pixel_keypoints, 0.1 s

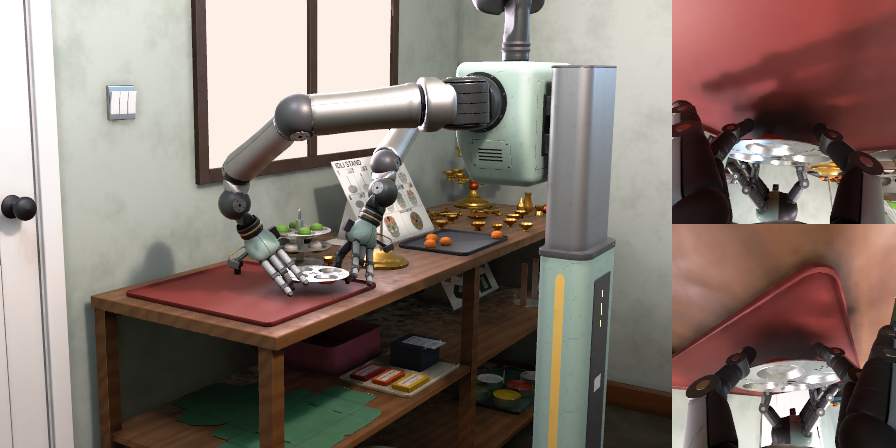R 16 127 2143, -45 89 -9, 44 13 -89, 65, tips 0 -42 145, 23 101 131, 0 41 147, -23 101 131. L -129 140 2075, 47 81 36, -43 -14 89, 66, tips 0 43 145, 23 -98 133, 0 -41 146, -23 -97 134. Base. Camera 532, 0 -98 -17

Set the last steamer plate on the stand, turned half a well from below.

R527506500498564498512572501t500502500i500500500m500499500r500499501 L421520499442572498453582501t500499500i500497497m500501500r500496496 B500500500
